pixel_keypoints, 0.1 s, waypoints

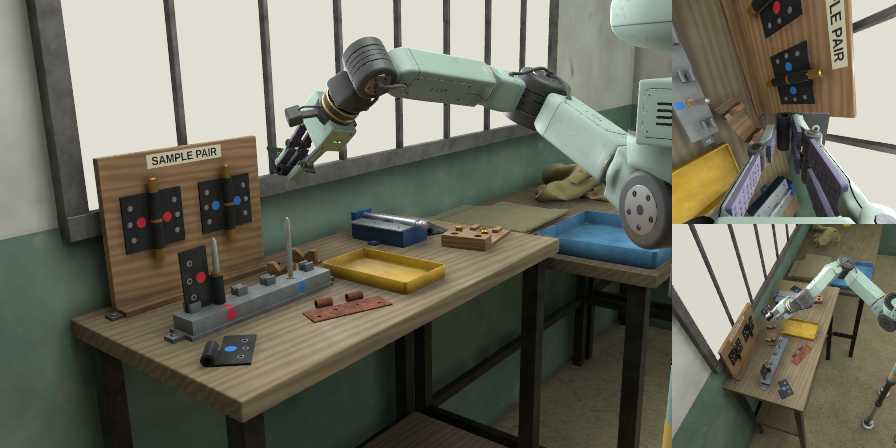R -75 -102 1158, -51 54 66, -35 -84 41, 19. Base. Camera 390, -4 -97 -24

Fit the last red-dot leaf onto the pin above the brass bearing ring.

R490352491455422495452408489 B500500500
